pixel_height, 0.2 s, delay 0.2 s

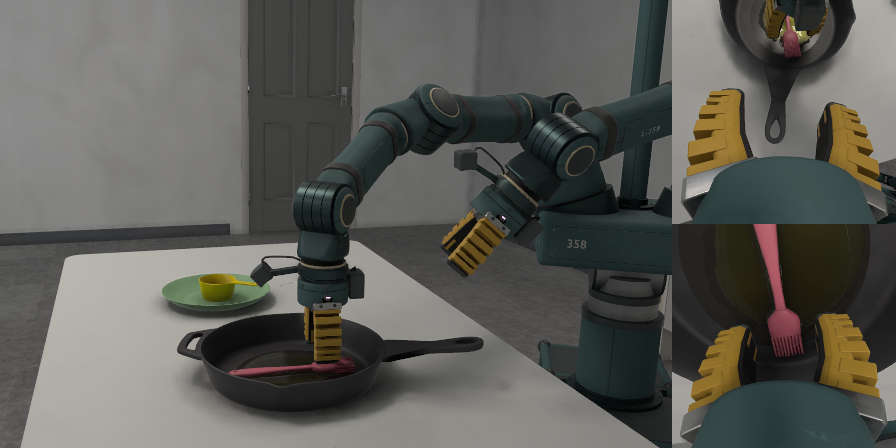R -13 370 925, 0 100 0, -20 0 98, 52. L 165 233 906, -64 76 3, 5 0 100, 61. Camera 413, 0 21 98, 100 -2 0

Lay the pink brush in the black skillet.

R322287126500500500536 L455255179500500500499
